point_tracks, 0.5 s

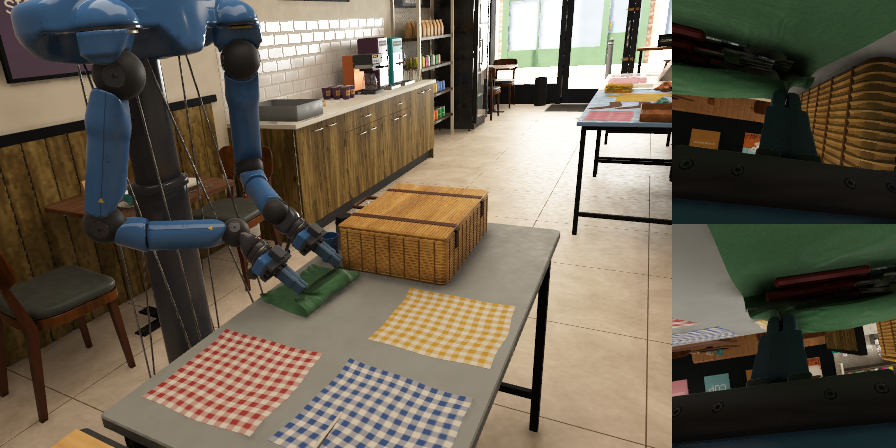R -91 160 1311, 77 62 -15, 43 -34 83, 2. L 0 102 1443, 77 62 -15, 43 -35 83, 2. Base. Camera 1451, -7 -94 -34
0: (264.0, 256.3, 1.329)
1: (297.3, 287.8, 1.302)
2: (301.5, 284.0, 1.320)
10: (302.2, 232.9, 1.461)
11: (336.6, 257.8, 1.452)
12: (333.2, 260.9, 1.434)
base: (0.000, 0.000, 0.000)

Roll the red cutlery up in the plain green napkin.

0: (262.4, 257.0, 1.331)
1: (293.4, 290.4, 1.293)
2: (302.3, 282.4, 1.332)
10: (301.2, 233.5, 1.466)
11: (337.6, 256.2, 1.466)
12: (330.5, 262.8, 1.428)
